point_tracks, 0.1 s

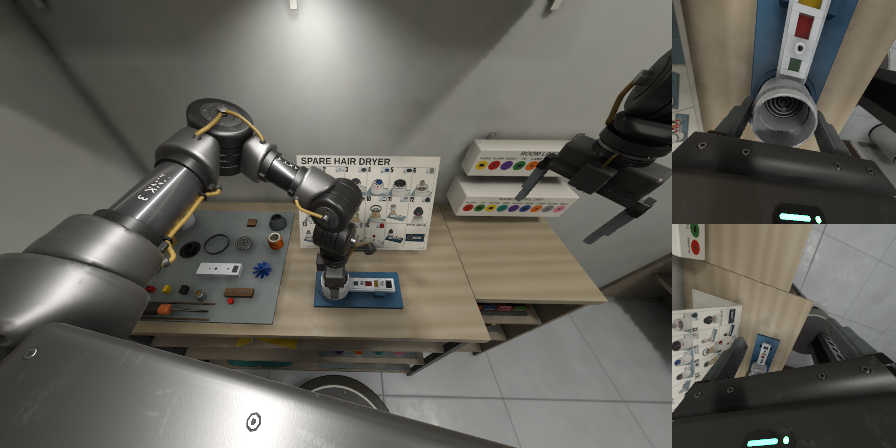R 396 -19 410, 0 65 76, 52 65 -56, 110. L -2 157 632, 0 65 76, -3 76 -65, 80. Base. Camera 640, 0 -65 -76
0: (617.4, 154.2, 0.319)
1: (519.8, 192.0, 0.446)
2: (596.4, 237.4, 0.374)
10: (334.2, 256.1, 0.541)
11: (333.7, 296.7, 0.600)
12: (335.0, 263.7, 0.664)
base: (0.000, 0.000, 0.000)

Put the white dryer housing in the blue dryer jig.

0: (617.6, 154.3, 0.318)
1: (519.9, 192.1, 0.446)
2: (596.6, 237.5, 0.374)
10: (334.2, 257.2, 0.544)
11: (333.9, 296.2, 0.605)
12: (335.1, 265.7, 0.665)
